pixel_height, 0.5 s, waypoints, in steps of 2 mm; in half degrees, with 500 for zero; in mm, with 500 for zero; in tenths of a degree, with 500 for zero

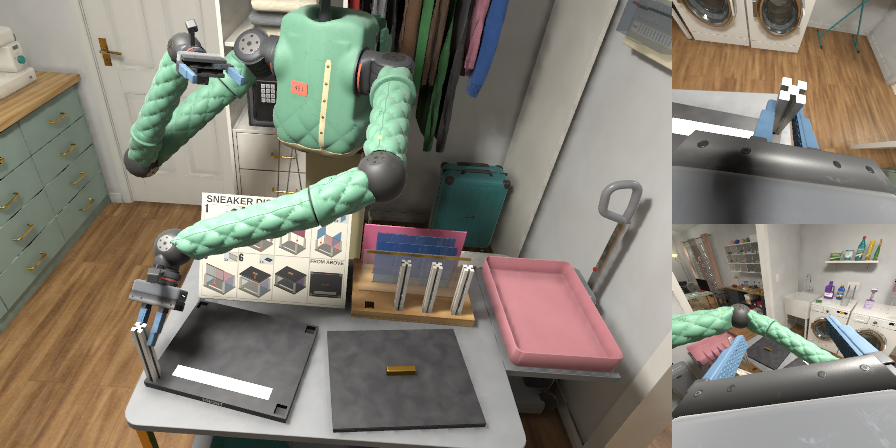R -266 366 1060, 58 7 -81, -79 -20 -58, 110. L -376 797 628, -18 62 -76, -97 0 24, 23. Base. Camera 1767, 3 59 80, 100 -5 0

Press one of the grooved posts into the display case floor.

R217077701500500500500 L144337487501500500477
